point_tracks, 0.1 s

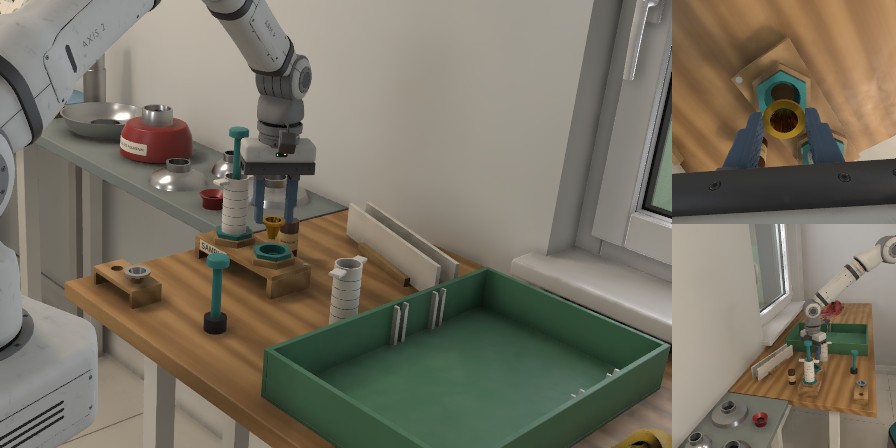R -99 -15 1471, -9 93 35, -96 1 -28, 38. Camera 639, 9 -93 -36
0: (277.9, 140.9, 1.429)
1: (290.4, 213.4, 1.479)
2: (254.9, 213.8, 1.463)

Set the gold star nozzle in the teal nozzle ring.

0: (277.8, 153.4, 1.436)
1: (289.0, 225.2, 1.485)
2: (256.3, 225.7, 1.470)
